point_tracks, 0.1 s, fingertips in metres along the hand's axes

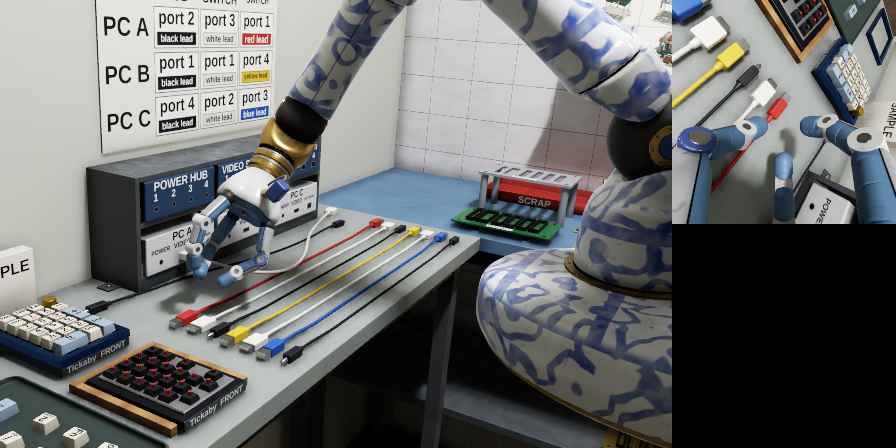R -167 59 879, -47 83 -30, -88 -45 14, 35, tips 0 -26 146, 22 13 146, -23 13 147. Base. Camera 383, 6 -95 -29
0: (253.7, 193.3, 0.915)
1: (225.2, 278.1, 0.876)
2: (189.0, 258.6, 0.883)
3 thumb: (0.000, -0.026, 0.146)
4 index: (0.022, 0.013, 0.146)
5 middle: (-0.023, 0.013, 0.147)
base: (0.000, 0.000, 0.000)

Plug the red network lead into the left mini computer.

0: (244.0, 192.1, 0.914)
1: (224.6, 279.2, 0.875)
2: (185.8, 262.4, 0.875)
5 middle: (-0.022, 0.013, 0.147)
